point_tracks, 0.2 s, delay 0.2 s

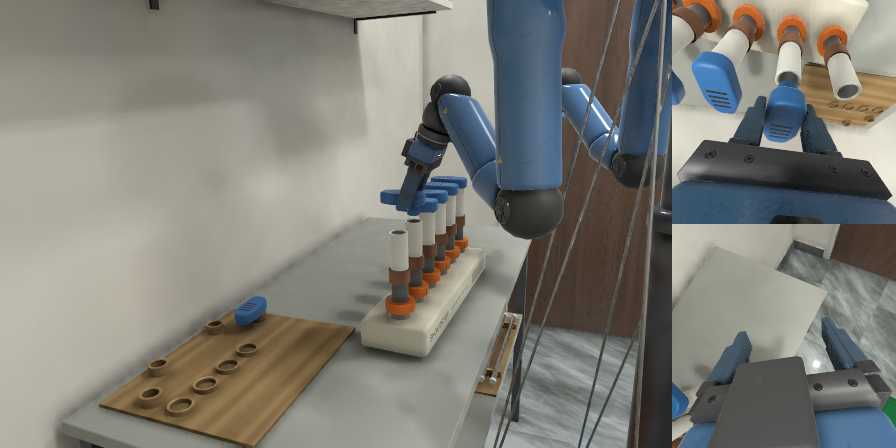R 544 -236 1519, -10 50 86, 98 -10 18, 94. L 153 -56 1118, -30 86 41, -45 25 -86, 45. Base. Camera 542, -5 -96 -27
0: (545.5, 110.8, 1.416)
1: (508.2, 141.1, 1.509)
2: (545.1, 138.3, 1.529)
10: (429.7, 143.3, 1.068)
11: (402.9, 199.7, 1.090)
12: (413.4, 193.0, 1.145)
base: (0.000, 0.000, 0.000)

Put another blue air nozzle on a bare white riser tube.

0: (545.4, 110.8, 1.416)
1: (508.2, 141.1, 1.509)
2: (545.0, 138.3, 1.529)
10: (430.1, 146.7, 1.070)
11: (404.1, 202.3, 1.096)
12: (412.8, 196.5, 1.143)
